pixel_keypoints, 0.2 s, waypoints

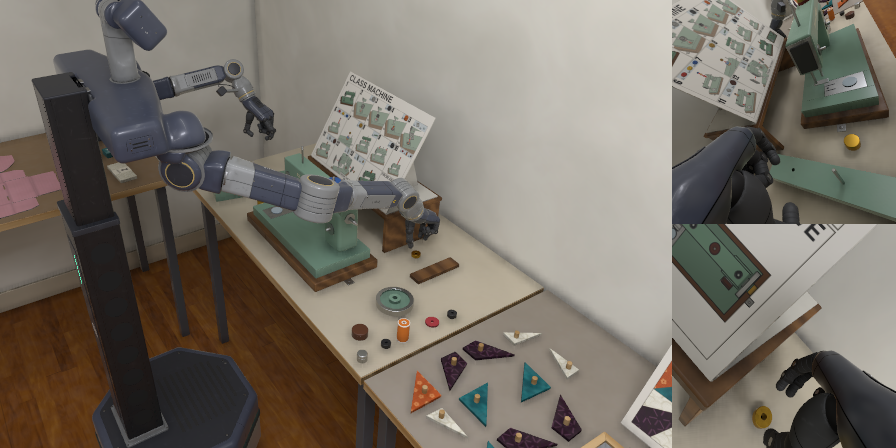R 234 44 1798, -1 83 55, 67 -41 62, 44, tips 15 17 124, 24 76 125, 6 77 125, -10 40 66, -21 39 60. L -256 -284 2087, -6 88 48, -89 -27 38, 29, tips 16 -16 107, 16 -78 108, 6 -43 74, -10 -40 66, -21 -39 59. Base. Camera 1879, 1 -83 -56

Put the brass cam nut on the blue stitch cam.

R583474503572533501587517504t500500500i500500500m500500500r500500500l500500500 L423321500t499500500i500500500m500500500l500500500 B500500500
